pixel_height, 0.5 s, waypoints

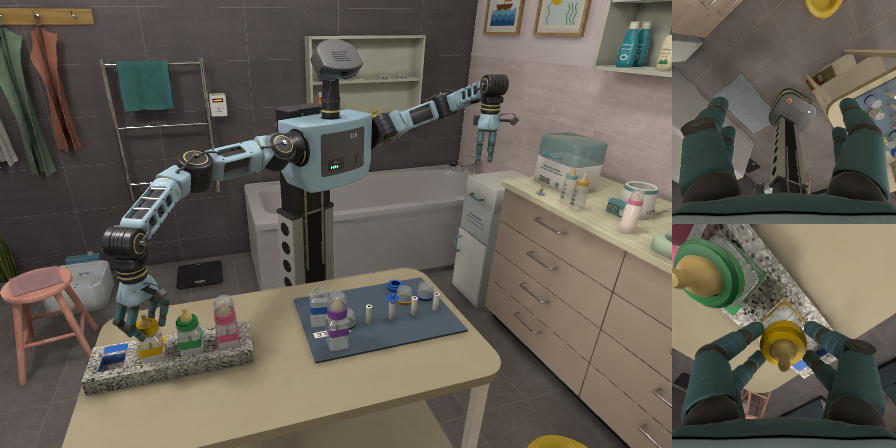R -447 630 791, 0 100 0, -45 0 -89, 40, tips 19 -28 131, 19 28 131, -19 29 131, -19 -29 131. L 503 387 1403, 0 100 0, -30 0 -95, 112, tips 19 66 131, 19 -66 131, -19 -66 131, -19 66 131. Base. Camera 757, 0 42 91, 100 0 0

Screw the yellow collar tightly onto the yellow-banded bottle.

R145325126500579500481t500505499i500494499m500492498r500506499 L483152369500500500500 B500500500
